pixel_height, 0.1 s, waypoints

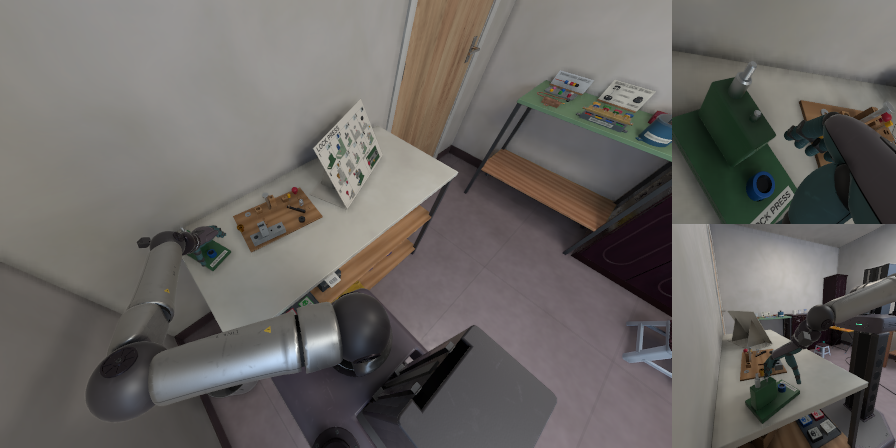R -449 744 449, -2 100 1, 4 -1 100, 96, tips 15 -12 123, 21 106 124, 4 106 125, -12 103 122, -28 99 105. Base. Camera 804, 0 80 60, 100 0 0

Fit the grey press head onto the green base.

R209246064500500500483t500518501i500488501m500487500r500491499l501490503 B500500500
